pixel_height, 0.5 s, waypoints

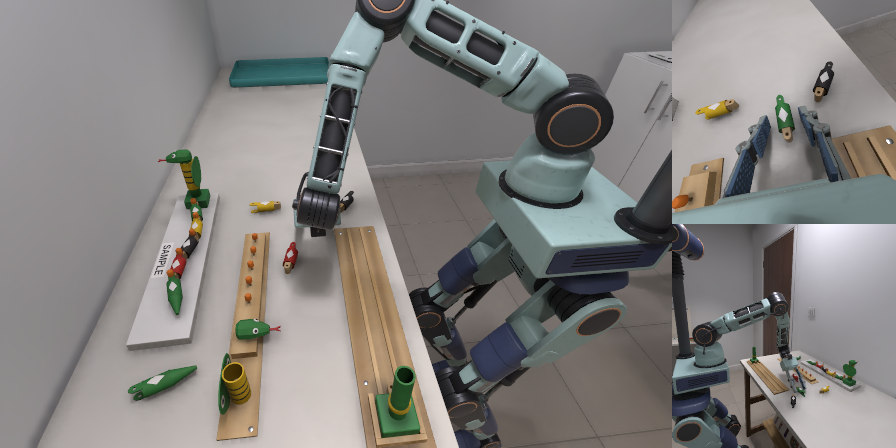R -57 561 721, -8 64 76, 100 1 10, 52. Base. Camera 589, -1 63 77, 100 1 0

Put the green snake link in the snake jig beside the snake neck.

R314215028500500500472 B500500500
